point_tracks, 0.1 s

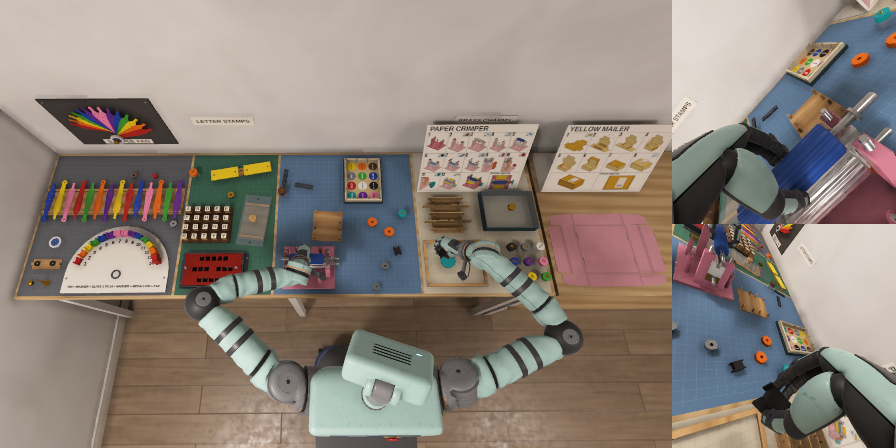R 367 96 1276, 0 37 93, -65 -71 28, 18, tips 13 23 104, 20 54 105, 5 54 105. L -106 125 1340, 1 36 93, 1 93 -36, 29, tips 13 -18 104, 20 -59 105, 5 -59 105. Base. Camera 1420, 0 -37 -93
0: (451.8, 239.5, 1.164)
1: (445.5, 255.0, 1.271)
2: (437.4, 246.9, 1.281)
3: (0.013, 0.023, 0.104)
4: (0.020, 0.054, 0.105)
5: (0.005, 0.054, 0.105)
10: (302.8, 247.5, 1.228)
11: (305.6, 264.1, 1.331)
12: (305.8, 250.9, 1.348)
13: (0.013, -0.018, 0.104)
14: (0.020, -0.059, 0.105)
15: (0.005, -0.059, 0.105)
base: (0.000, 0.000, 0.000)

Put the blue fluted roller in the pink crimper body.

0: (451.7, 239.5, 1.165)
1: (443.9, 253.5, 1.273)
2: (439.0, 248.5, 1.279)
3: (0.014, 0.038, 0.100)
4: (0.019, 0.046, 0.103)
5: (0.005, 0.046, 0.102)
10: (302.7, 247.4, 1.229)
11: (305.8, 262.2, 1.335)
12: (306.0, 253.0, 1.347)
13: (0.016, -0.050, 0.093)
14: (0.018, -0.043, 0.100)
15: (0.005, -0.042, 0.098)
